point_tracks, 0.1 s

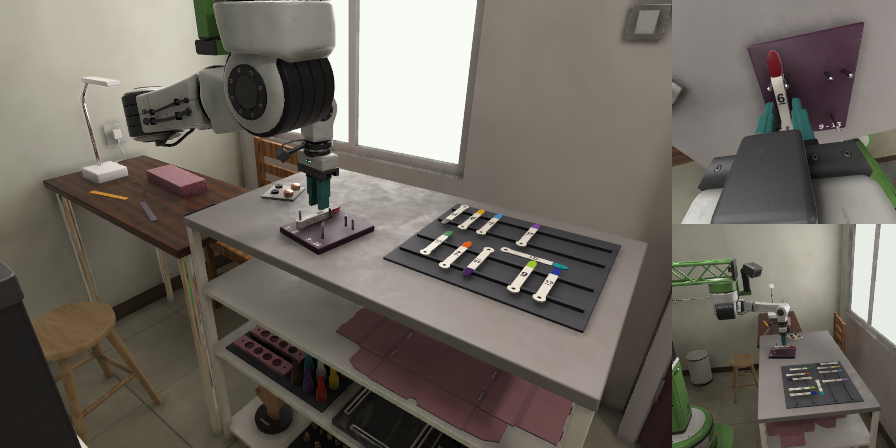R -41 -54 1040, 1 90 44, 66 33 -68, 24. Base. Camera 1321, -1 -90 -44
0: (316.5, 152.6, 0.987)
1: (312.2, 198.1, 1.055)
2: (323.7, 203.4, 1.025)
base: (0.000, 0.000, 0.000)

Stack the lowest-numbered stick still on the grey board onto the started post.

0: (328.0, 145.1, 0.963)
1: (322.8, 192.2, 1.031)
2: (335.0, 197.4, 1.002)
